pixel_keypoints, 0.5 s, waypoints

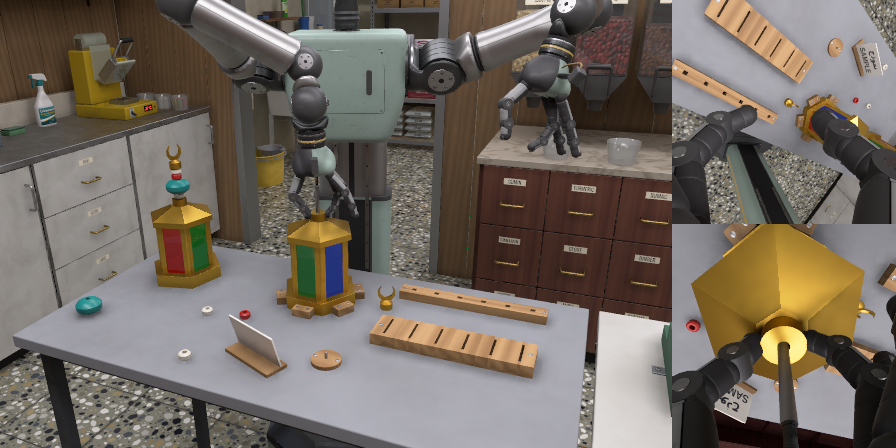R -39 -28 1296, 7 93 36, 99 -9 5, 25, tips 0 -23 144, 23 78 145, 0 20 146, -23 78 145. L 335 -157 1077, -36 93 12, -91 -32 -27, 40, tips 0 30 145, 23 -103 129, 0 -28 147, -23 -102 129. Base. Camera 1489, -2 -93 -36

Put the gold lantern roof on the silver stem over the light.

R477405502474485502488483502t500522491i500500500m500466484r500500500 L709275500668360499697379501t500500500i500501500m500499500r500501501 B500500500
